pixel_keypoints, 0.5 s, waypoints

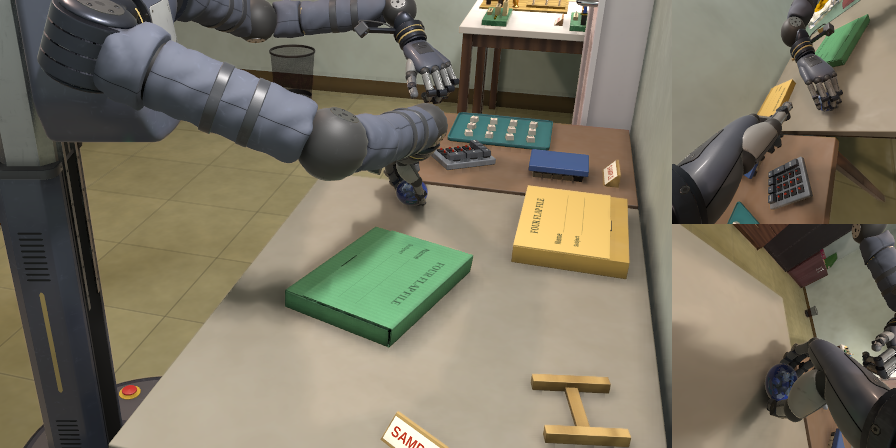R 141 -62 1477, 30 71 64, -51 -44 74, 53, tips 15 12 125, 21 80 125, 4 81 125, -12 76 122, -28 78 109. L 186 -241 1607, 13 95 30, -39 -23 89, 0, tips 65 -96 80, 23 -61 92, 5 -62 96, -12 -58 91, -30 -52 79. Base. Camera 1392, 0 -89 -45

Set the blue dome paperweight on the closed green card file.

R556371498582453502564435494t501518498i500489499m500491499r500496500l500496500 L583237500t500500500i500500500m500500500r500500500l500500500 B500500500
